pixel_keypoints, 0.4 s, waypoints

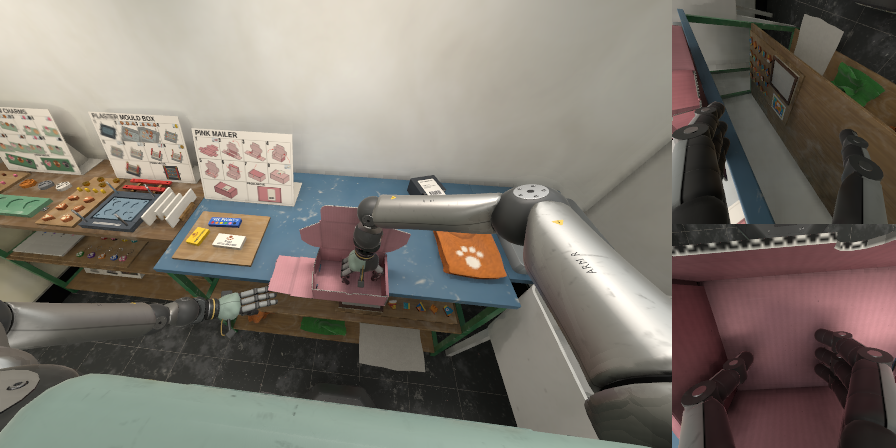R 83 179 772, 0 65 76, -100 -8 6, 71, tips 0 -45 145, 23 42 146, 0 43 146, -23 44 146. L -256 279 790, 75 14 65, -59 59 56, 126, tips 0 76 145, 23 -74 147, 0 -74 147, -23 -74 147. Base. Head 6 49. Camera 1539, 0 -66 -75

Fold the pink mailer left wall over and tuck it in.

R527552512535581511512578510t500501500i500502500m500500500r500501500 L385593445414609443433592436t500499501i500500500m500500499r500501500 B500500500 E501500
